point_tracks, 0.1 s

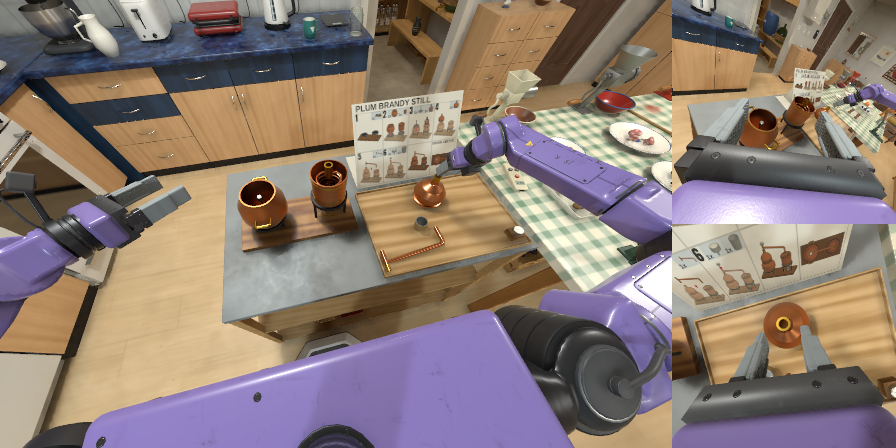R 355 -170 708, -7 11 99, 99 -12 8, 46. L -318 -64 418, 52 -60 61, 85 27 -46, 94. Base. Camera 1448, 0 -54 -84
0: (473.0, 153.4, 0.589)
1: (437.4, 170.2, 0.706)
2: (457.2, 168.1, 0.711)
10: (88.5, 228.2, 0.345)
11: (181.0, 194.8, 0.392)
12: (150.2, 182.9, 0.444)
base: (0.000, 0.000, 0.000)

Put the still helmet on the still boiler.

0: (464.7, 157.7, 0.621)
1: (432.0, 173.3, 0.738)
2: (451.1, 171.0, 0.743)
10: (88.6, 228.1, 0.345)
11: (181.0, 194.7, 0.392)
12: (150.2, 182.8, 0.444)
